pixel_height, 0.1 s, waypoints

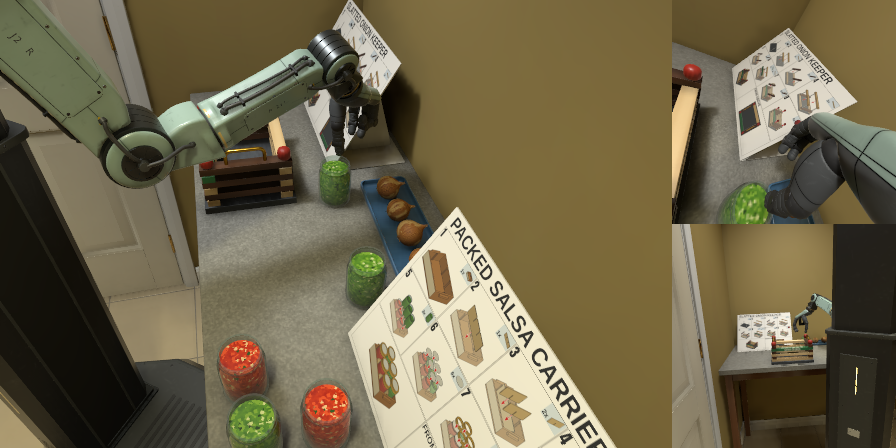R 39 572 887, -1 100 0, 46 0 89, 62, tips 19 16 149, 31 97 150, 8 96 150, -14 48 80. Base. Camera 711, 1 68 73, 100 -2 0

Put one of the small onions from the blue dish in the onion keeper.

R375152116499495499501t500500500i500501500m500500500r500500500 B500500500
